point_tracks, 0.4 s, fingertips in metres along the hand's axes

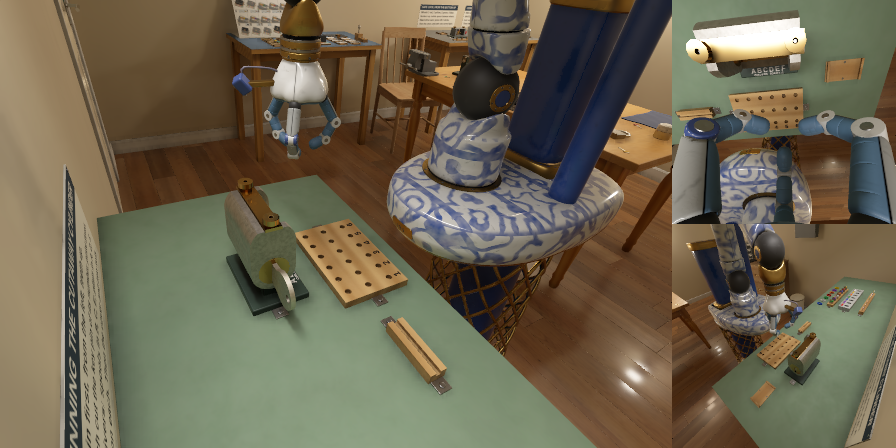R -64 -127 655, -7 81 58, 11 -57 81, 36, tips 0 -26 133, 22 13 132, -22 13 132. Base. Camera 514, 7 -81 -58
0: (299.0, 76.9, 0.586)
1: (294.8, 156.0, 0.632)
2: (300.8, 142.7, 0.678)
3 thumb: (0.000, -0.026, 0.133)
4 index: (0.022, 0.013, 0.132)
5 middle: (-0.022, 0.013, 0.132)
base: (0.000, 0.000, 0.000)

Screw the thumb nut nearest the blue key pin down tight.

0: (324.2, 67.6, 0.589)
1: (318.9, 147.0, 0.636)
2: (323.3, 134.1, 0.681)
3 thumb: (0.000, -0.025, 0.132)
4 index: (0.023, 0.014, 0.132)
5 middle: (-0.022, 0.014, 0.132)
